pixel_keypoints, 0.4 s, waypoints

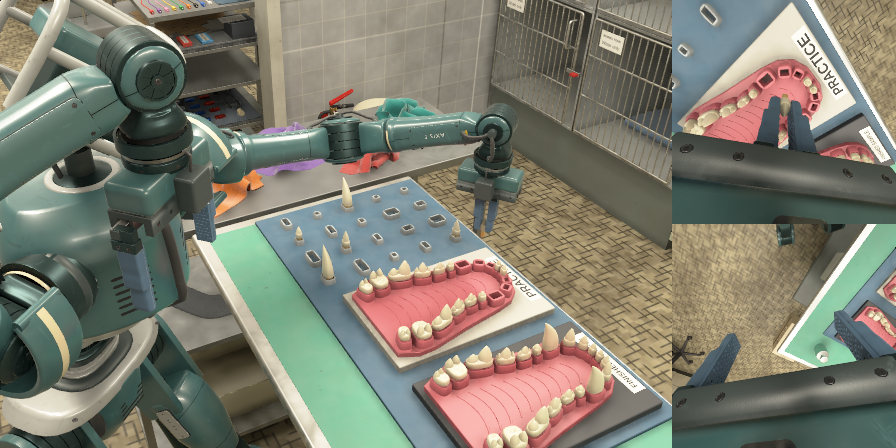R -163 39 711, 1 82 57, 35 -53 77, 110. L 283 -1 1331, 1 83 56, 89 25 -38, 11. Base. Camera 910, -1 -82 -57

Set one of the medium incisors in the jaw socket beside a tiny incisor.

R322402500 L680465490677545496666545487 B500500500
